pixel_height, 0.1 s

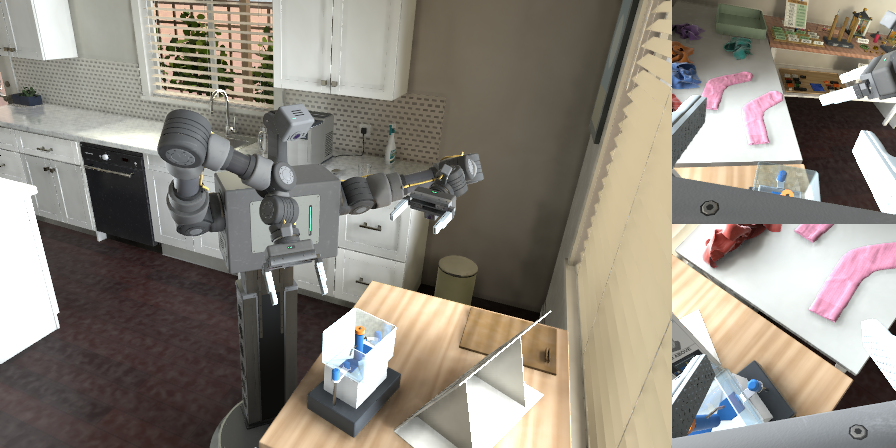R -60 606 917, 29 71 -64, -91 0 -41, 110. L 216 483 1072, -58 25 -77, -80 1 60, 110. Base. Camera 1016, 2 42 91, 100 -4 0

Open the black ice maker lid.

R304290415499503500500 L416218540498498504500 B500500500
